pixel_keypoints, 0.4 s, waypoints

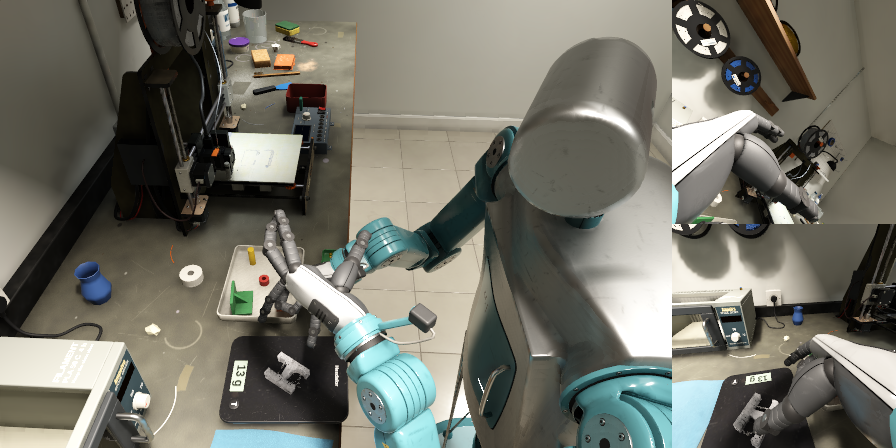R -85 180 827, -33 94 7, -87 -33 35, 59, tips 15 -4 125, 16 98 126, 6 43 73. L -19 7 627, 6 -78 63, 97 20 16, 96, tips 15 12 123, 21 -106 124, 4 -106 125. Camera 793, 1 -74 -67

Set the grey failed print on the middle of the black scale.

R463522498466633497423610492t500500500i500501500m500500501 L477628500
